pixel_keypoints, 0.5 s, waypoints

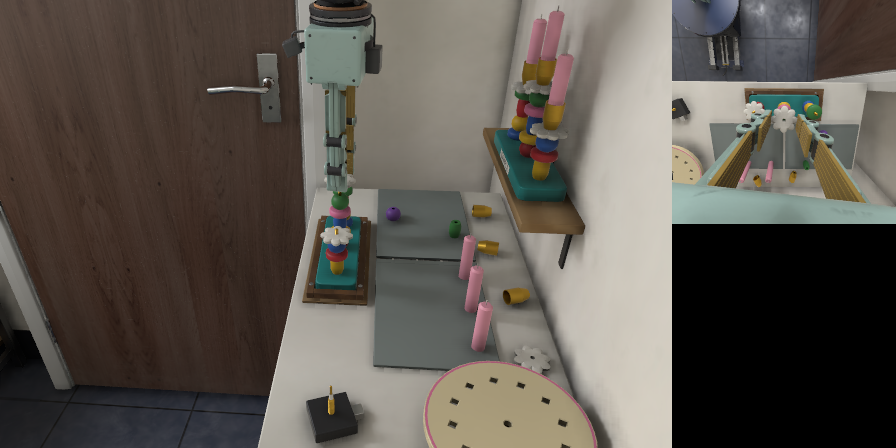R 8 -93 899, 1 84 54, 21 -53 82, 50. Base. Camera 599, -1 -84 -54

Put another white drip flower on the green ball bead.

R504334514500447516508420510 B500500500
